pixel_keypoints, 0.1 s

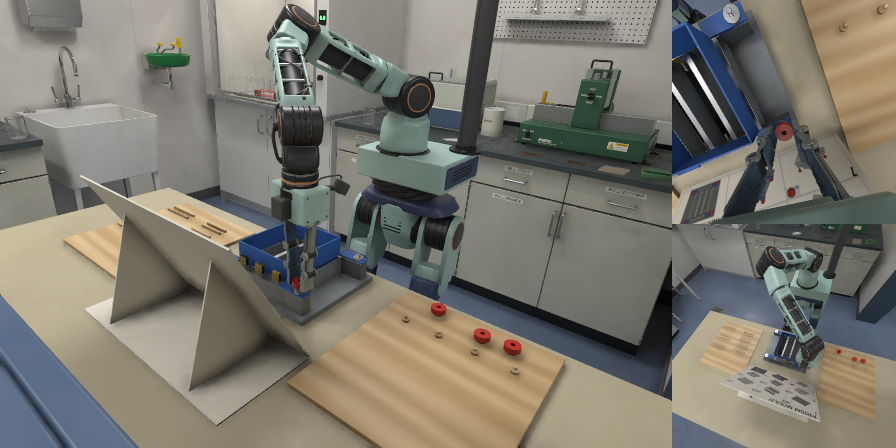R -68 98 844, -3 92 39, 67 31 -67, 27. Base. Camera 521, 3 -92 -40

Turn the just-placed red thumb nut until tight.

R463488500461569500465583499 B500500500
